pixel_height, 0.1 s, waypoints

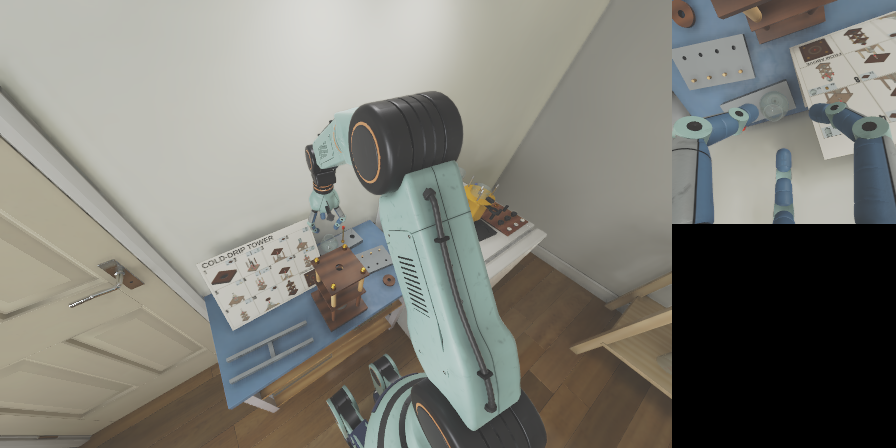R -37 558 528, 0 100 -1, -96 0 28, 58, tips 0 -37 147, 32 18 147, -33 18 147. Base. Camera 811, 0 73 69, 100 0 0

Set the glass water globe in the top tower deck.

R327224183501471500501t500500500i500500500m500500500 B501500500
